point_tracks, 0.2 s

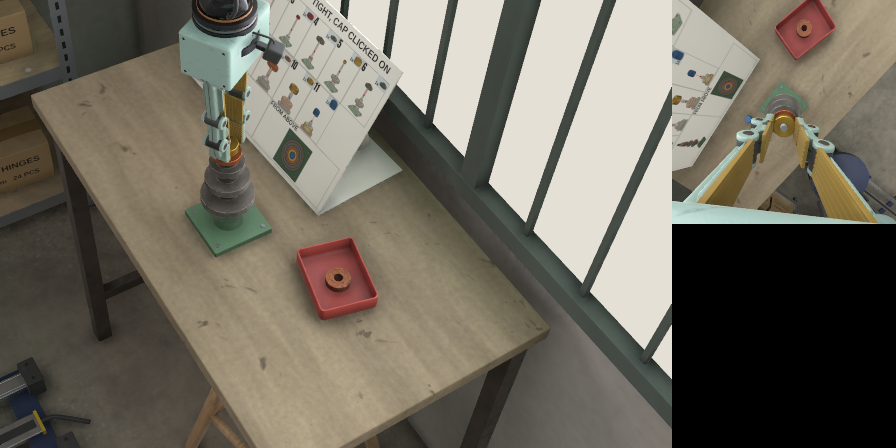R -169 -134 1587, -7 63 78, -43 68 -59, 34. Camera 1379, 7 -62 -78
0: (225.1, 79.7, 1.494)
1: (234.7, 125.5, 1.603)
2: (217.4, 147.7, 1.571)

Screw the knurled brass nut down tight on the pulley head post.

0: (225.2, 79.5, 1.494)
1: (231.0, 133.2, 1.592)
2: (221.2, 139.4, 1.583)
